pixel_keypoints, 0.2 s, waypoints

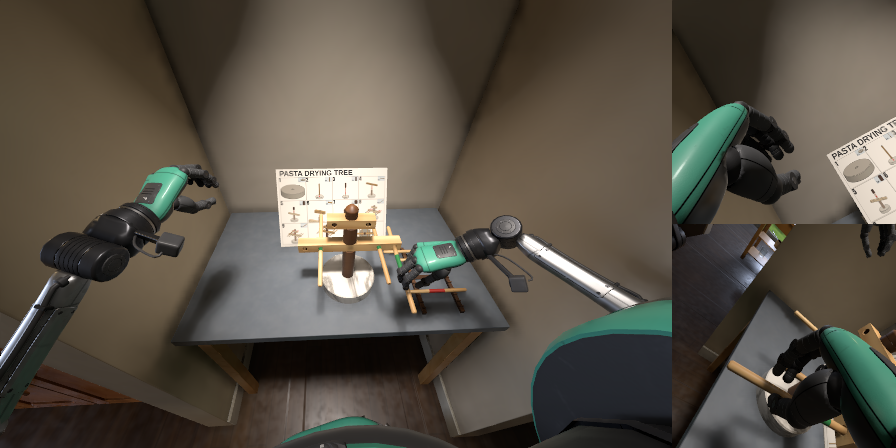R 186 145 543, -26 69 68, -96 -16 -21, 19, tips 15 30 124, 24 64 125, 7 64 125, -10 40 66, -21 39 59. L -267 -67 477, 20 -3 98, -4 100 4, 20, tips 15 -30 125, 21 -64 125, 4 -64 125, -12 -65 122, -28 -67 109. Base. Head -15 40. Camera 671, 1 -74 -67

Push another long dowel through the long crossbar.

R601546516580592513566589513t500500500i500501500m500500500r500500500l500500499 L319440500374467500375436500t500501500i500499500m500500500l500500500 B500500500
